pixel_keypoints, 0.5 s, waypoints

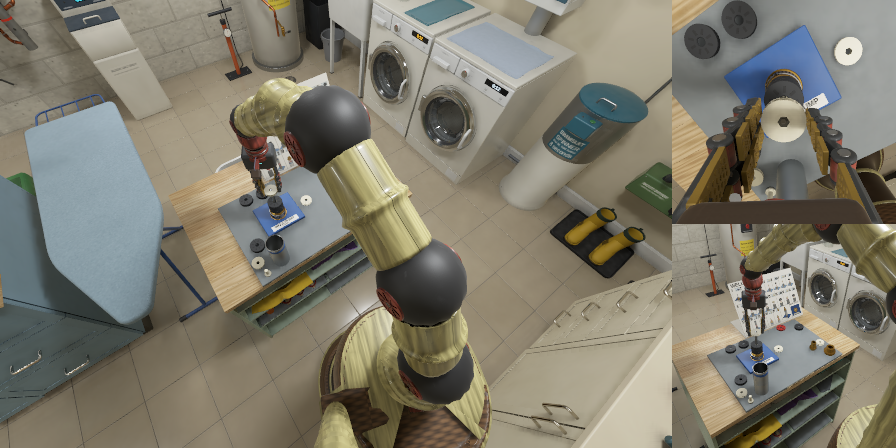R -224 -124 923, -1 48 88, 99 -9 6, 43. Camera 1732, 0 -49 -87

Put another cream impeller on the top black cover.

R430427561429460555445458554
